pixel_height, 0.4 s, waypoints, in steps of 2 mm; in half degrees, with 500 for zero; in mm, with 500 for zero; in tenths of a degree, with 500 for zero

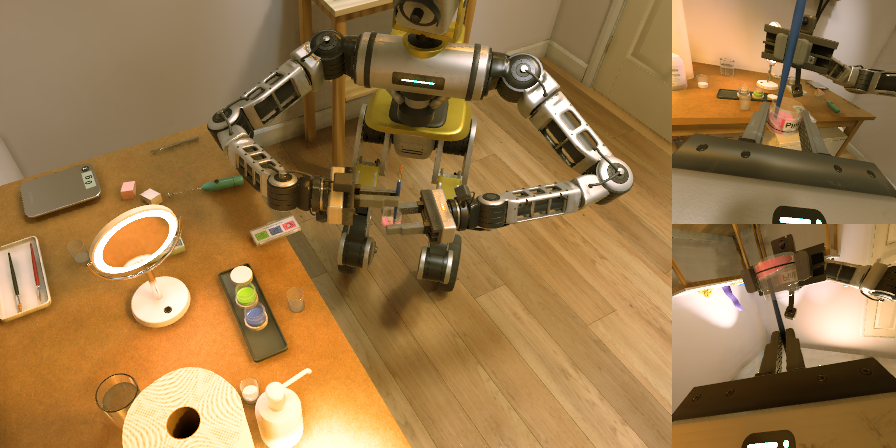R 107 767 751, 100 3 -5, 5 0 100, 7. L 108 840 760, -99 0 -12, -12 0 99, 40. Base. Camera 1706, 0 75 67, 100 0 0

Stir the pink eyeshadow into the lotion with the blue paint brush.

R388190470500500500493 L389219433500499500490 B500500500
